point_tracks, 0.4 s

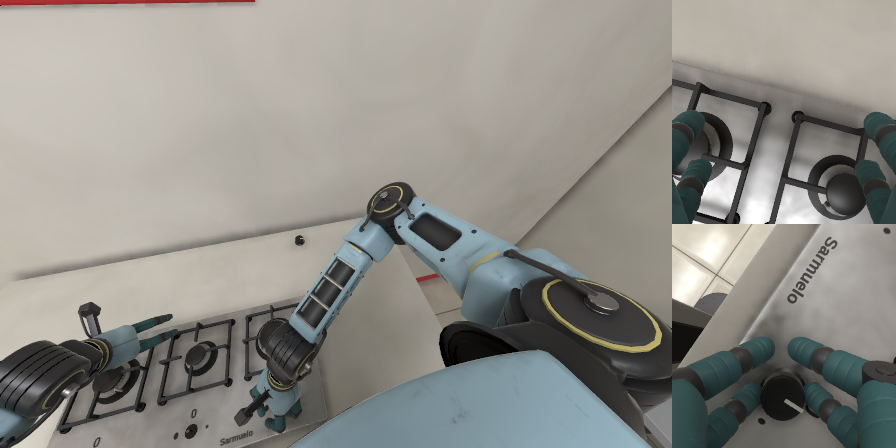R -138 400 485, -28 85 45, -75 -49 45, 7, tips 19 -13 129, 19 10 128, -19 20 131, -19 -22 131. L -433 253 493, -24 26 93, 88 -36 33, 102, tips 19 59 131, 19 -59 131, -19 -59 131, -19 59 131. Base. Camera 670, 0 -67 -74
0: (280.7, 378.3, 0.430)
1: (275.2, 413.2, 0.479)
2: (267.4, 402.3, 0.491)
3: (0.019, -0.013, 0.129)
4: (0.019, 0.010, 0.128)
5: (-0.019, 0.020, 0.131)
6: (-0.019, -0.022, 0.131)
10: (97.6, 353.6, 0.381)
11: (169.2, 324.2, 0.513)
12: (104.9, 353.2, 0.473)
13: (0.019, 0.059, 0.131)
14: (0.019, -0.059, 0.131)
15: (-0.019, -0.059, 0.131)
16: (-0.019, 0.059, 0.131)
base: (0.000, 0.000, 0.000)

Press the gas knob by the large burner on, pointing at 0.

0: (279.3, 376.6, 0.421)
1: (281.5, 423.2, 0.458)
2: (258.8, 391.5, 0.493)
3: (0.019, -0.037, 0.131)
4: (0.019, 0.037, 0.131)
5: (-0.019, 0.038, 0.131)
6: (-0.019, -0.037, 0.131)
10: (97.7, 353.5, 0.381)
11: (169.4, 324.1, 0.513)
12: (104.8, 353.2, 0.473)
15: (-0.019, -0.060, 0.131)
